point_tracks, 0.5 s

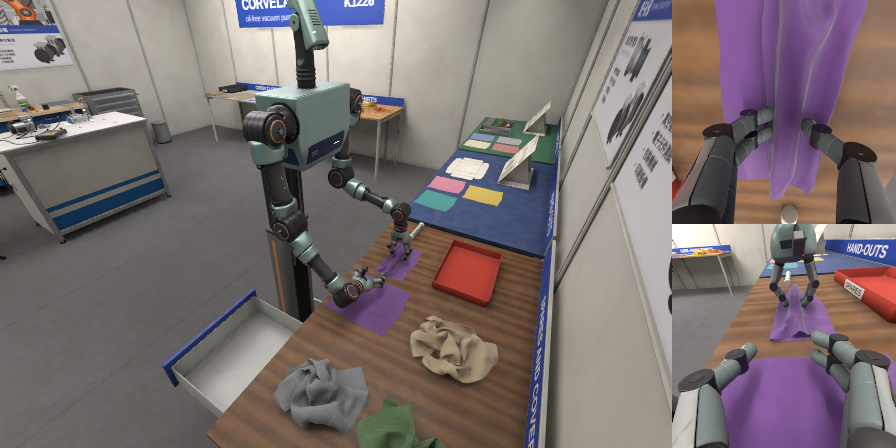R 156 210 1253, 52 -18 83, 84 29 -46, 59, tips 0 -39 146, 12 37 147, -12 38 147. L 296 150 1399, 8 86 51, -83 -23 51, 29, tips 0 27 146, 12 -18 148, -12 -19 148. Base. Camera 1716, -2 -84 -55
0: (359.4, 283.2, 1.153)
1: (364.0, 269.7, 1.271)
2: (381.0, 276.7, 1.235)
3: (0.000, -0.039, 0.146)
4: (0.012, 0.037, 0.147)
5: (-0.012, 0.038, 0.147)
10: (399.4, 233.5, 1.337)
11: (393.7, 253.6, 1.411)
12: (403.5, 256.6, 1.386)
13: (0.000, 0.027, 0.146)
14: (0.012, -0.018, 0.148)
15: (-0.012, -0.019, 0.148)
base: (0.000, 0.000, 0.000)

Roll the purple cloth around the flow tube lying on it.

0: (359.4, 283.3, 1.153)
1: (364.0, 269.7, 1.271)
2: (381.2, 276.7, 1.235)
4: (0.012, 0.038, 0.147)
10: (399.4, 231.3, 1.331)
11: (394.4, 251.9, 1.402)
12: (402.7, 254.3, 1.382)
13: (0.000, 0.026, 0.146)
14: (0.012, -0.016, 0.147)
15: (-0.012, -0.008, 0.147)
